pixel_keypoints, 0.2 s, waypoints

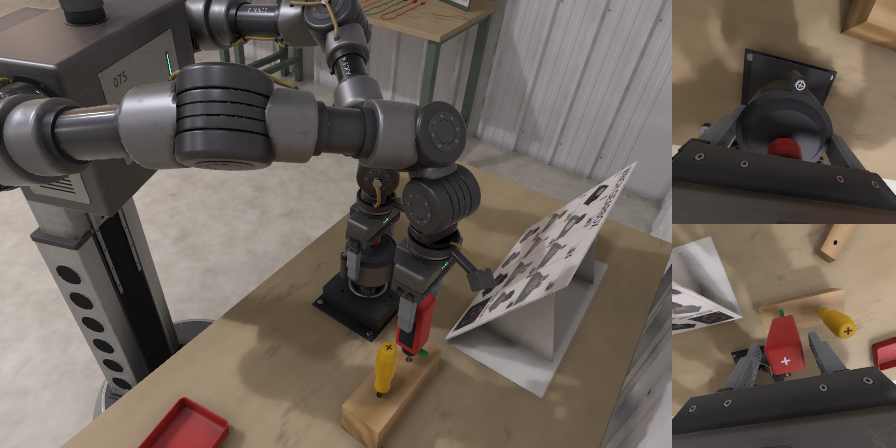R 126 126 736, -2 76 65, -62 50 -60, 66. L 67 65 946, -3 76 65, -62 50 -61, 100. Base. Camera 1616, 2 -76 -65

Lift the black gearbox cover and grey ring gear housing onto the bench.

R592474463596546468564594466 L549428481527528486559483480 B500500500
